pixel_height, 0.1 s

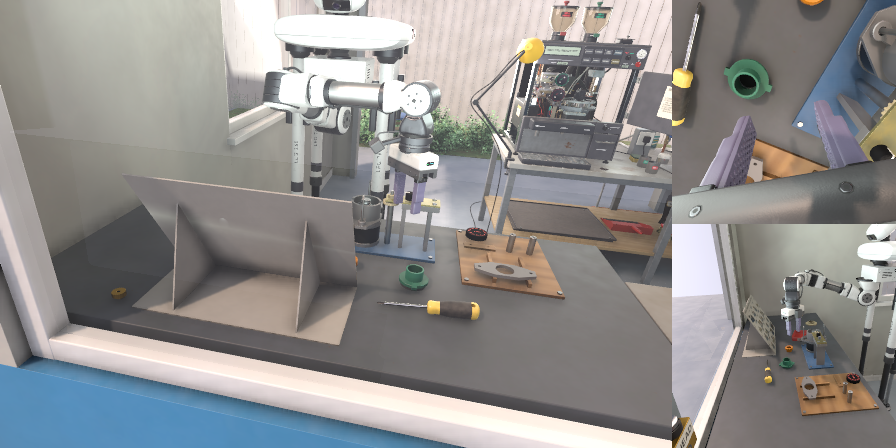R 171 341 842, 0 100 1, -47 -1 88, 52. Base. Camera 517, 2 43 90, 100 -4 0

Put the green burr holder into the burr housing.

R414222143499545500500
